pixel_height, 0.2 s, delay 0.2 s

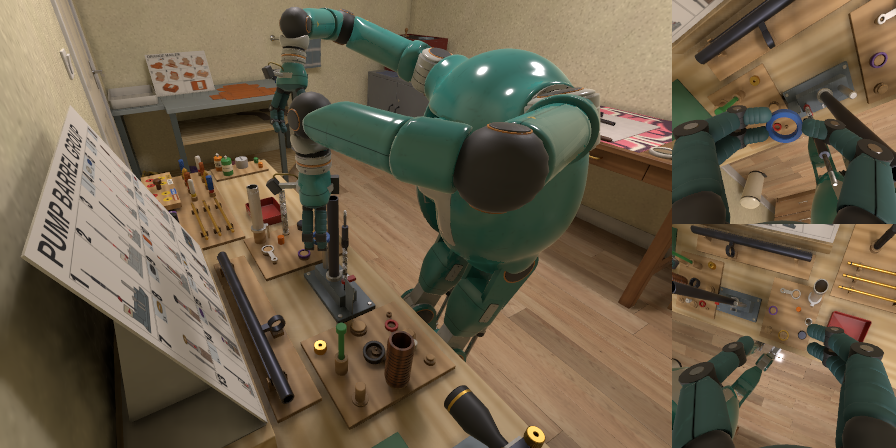R -120 279 889, -10 94 -33, -74 15 65, 59, tips 0 -43 146, 12 33 147, -12 34 147. L -39 395 558, 1 100 -3, 4 3 100, 30, tips 0 26 129, 12 -20 130, -12 -23 130. Base. Camera 617, -1 54 84, 100 1 0

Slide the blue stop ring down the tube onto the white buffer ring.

R289126338500500500484t500510499i500495500m500495500 L324194287500545500484t500493498i500505499m500507498 B500500500
